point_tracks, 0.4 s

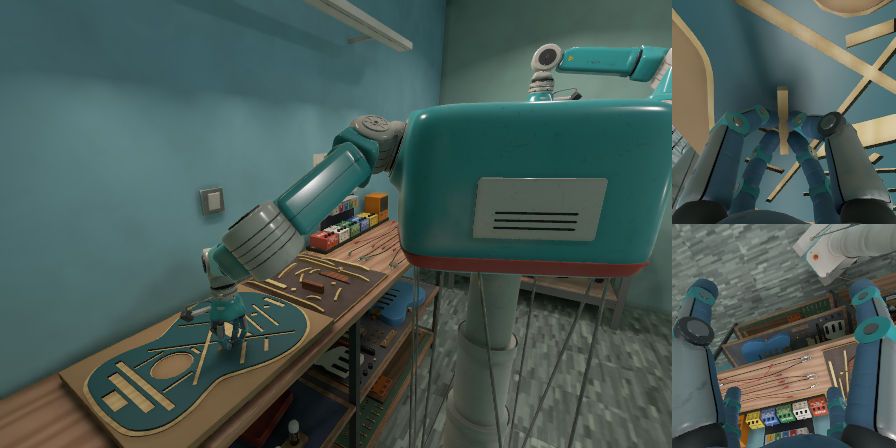R 592 -256 924, 1 96 28, -99 -3 14, 126, tips 0 -73 123, 72 0 123, 0 72 123, -72 0 123. L -259 289 762, 2 96 28, -99 -2 12, 12, tips 0 12 124, 14 0 123, 0 -13 123, -13 0 123. Base. Camera 556, -2 -96 -28
0: (539.3, 94.5, 0.891)
1: (559.2, 137.3, 0.913)
2: (506.5, 138.0, 0.934)
3: (0.000, -0.073, 0.123)
4: (0.072, 0.000, 0.123)
5: (0.000, 0.072, 0.123)
6: (-0.072, 0.000, 0.123)
10: (224.4, 296.6, 0.728)
11: (224.0, 339.6, 0.764)
12: (236.3, 340.4, 0.760)
13: (0.000, 0.012, 0.124)
14: (0.014, 0.000, 0.123)
15: (0.000, -0.013, 0.123)
16: (-0.013, 0.000, 0.123)
base: (0.000, 0.000, 0.000)

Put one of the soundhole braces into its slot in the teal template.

0: (539.2, 94.6, 0.891)
1: (559.2, 137.4, 0.913)
2: (506.5, 138.0, 0.934)
10: (183.6, 313.3, 0.665)
11: (187.1, 360.1, 0.698)
12: (196.2, 359.6, 0.699)
13: (0.000, 0.009, 0.122)
14: (0.010, 0.000, 0.122)
15: (0.000, -0.009, 0.121)
16: (-0.010, 0.000, 0.122)
base: (0.000, 0.000, -0.001)
